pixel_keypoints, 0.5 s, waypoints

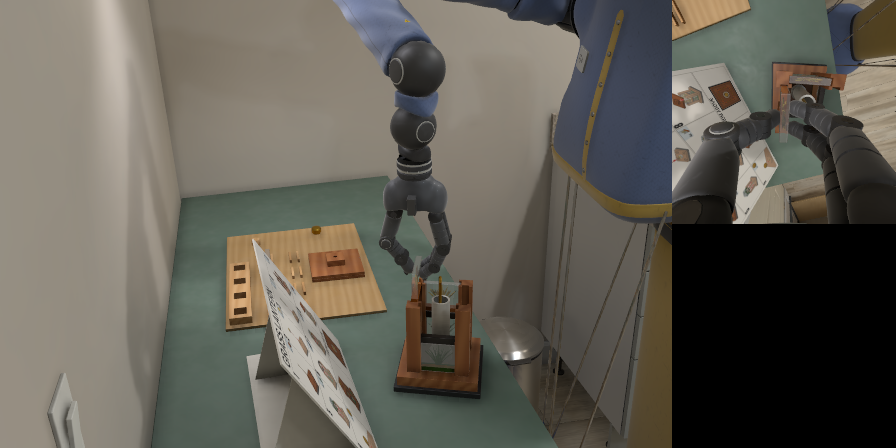R 147 73 1306, 7 89 45, 97 4 -23, 7, tips 0 -15 176, 15 14 178, -15 15 178. Base. Camera 850, -6 -91 -41

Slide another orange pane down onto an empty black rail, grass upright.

R579467505574557501585557503t500513495i500487495m500490496 B500500500
